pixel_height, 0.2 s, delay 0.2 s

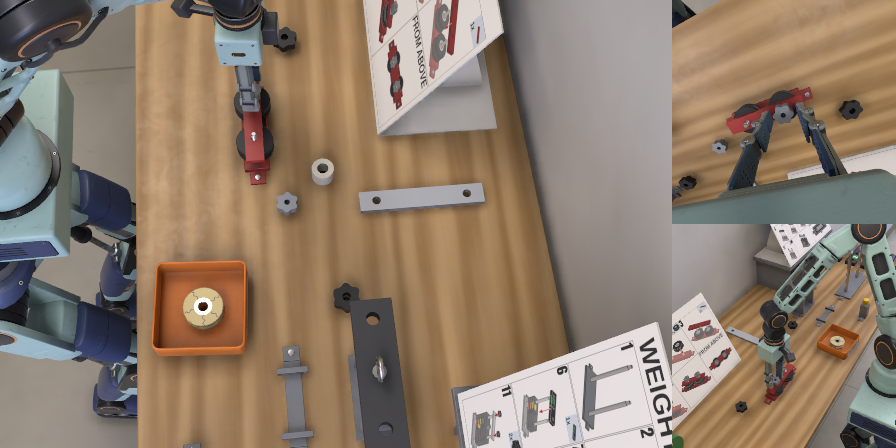R -119 1109 701, 1 100 0, 1 0 100, 43. Base. Camera 1183, 1 92 39, 100 -1 0

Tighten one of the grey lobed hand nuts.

R250085074500448500500 B500500500
